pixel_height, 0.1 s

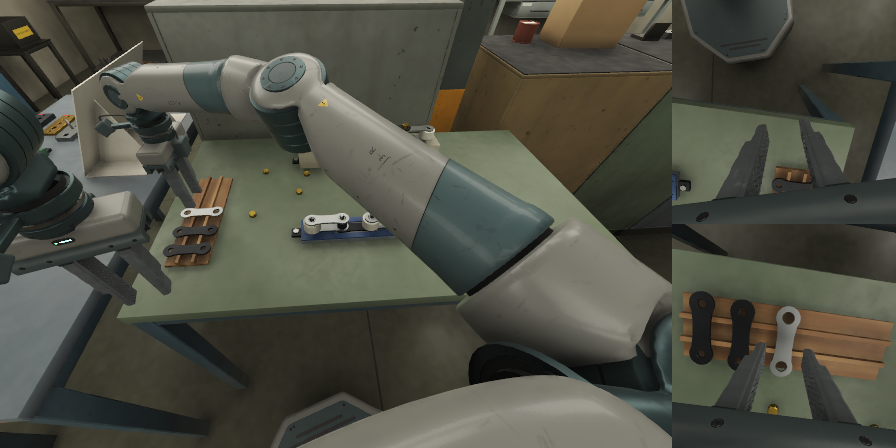R -363 450 487, 0 100 0, -7 0 100, 44. L -290 366 185, 0 100 0, -93 0 -36, 38. Camera 532, 0 75 66, 100 0 0

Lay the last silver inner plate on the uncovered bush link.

R195201059 L145289166
